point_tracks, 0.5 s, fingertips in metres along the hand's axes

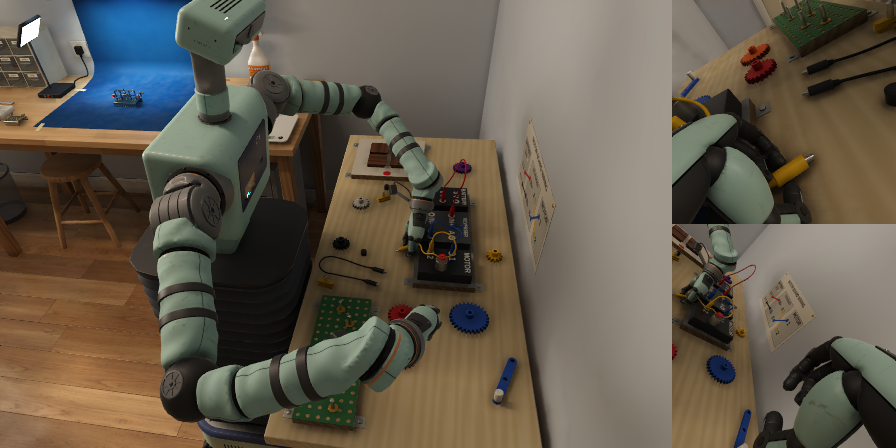R 141 188 783, 25 58 78, 60 -72 35, 14, tips 14 21 90, 14 58 91, 5 37 63. L 188 72 1310, -22 75 62, -2 -64 77, 8, tips 14 -25 90, 15 -55 91, 5 -35 60. Base. Camera 907, -6 -76 -64
0: (413.3, 306.7, 0.690)
1: (416.6, 348.0, 0.777)
2: (427.9, 330.9, 0.789)
3 thumb: (0.014, 0.021, 0.090)
4 index: (0.014, 0.058, 0.091)
5 middle: (0.005, 0.037, 0.063)
10: (419.1, 215.9, 1.235)
11: (403.7, 246.1, 1.320)
12: (405.1, 253.1, 1.299)
13 thumb: (0.014, -0.025, 0.090)
14 index: (0.015, -0.055, 0.091)
15 middle: (0.005, -0.035, 0.060)
base: (0.000, 0.000, 0.000)

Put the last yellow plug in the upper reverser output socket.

0: (413.9, 307.2, 0.690)
1: (417.1, 348.4, 0.777)
2: (428.3, 331.4, 0.789)
3 thumb: (0.014, 0.020, 0.090)
10: (421.0, 215.2, 1.233)
11: (405.3, 245.3, 1.319)
12: (406.8, 252.7, 1.296)
13 thumb: (0.015, -0.024, 0.090)
14 index: (0.014, -0.054, 0.091)
15 middle: (0.005, -0.038, 0.066)
